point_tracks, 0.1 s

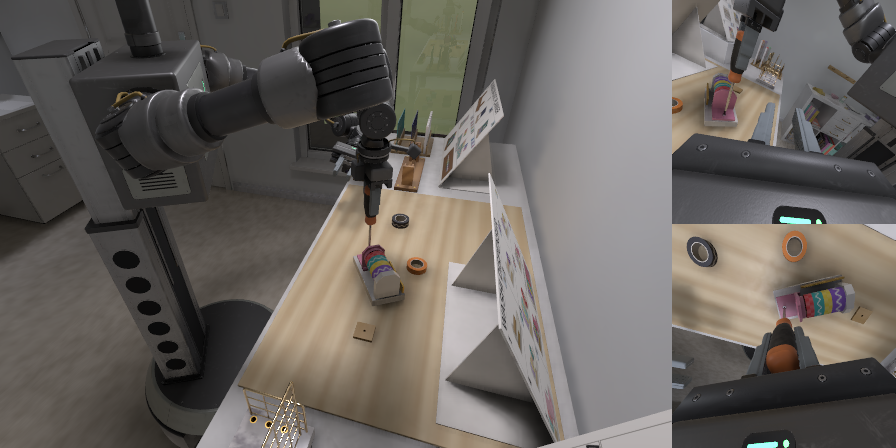R 80 -43 832, 1 81 59, 25 57 -78, 29. L 17 -133 965, -28 59 -76, -94 -34 8, 26. Base. Camera 641, -2 -81 -59
0: (372.6, 156.3, 0.761)
1: (366.7, 198.8, 0.851)
2: (373.6, 210.0, 0.813)
10: (352.6, 152.9, 1.055)
11: (333.3, 170.0, 0.966)
12: (349.5, 175.8, 0.963)
base: (0.000, 0.000, 0.000)

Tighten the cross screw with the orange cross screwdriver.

0: (372.8, 154.2, 0.759)
1: (366.9, 198.8, 0.843)
2: (373.7, 206.5, 0.816)
10: (352.5, 152.8, 1.055)
11: (333.2, 169.9, 0.966)
12: (349.5, 175.7, 0.962)
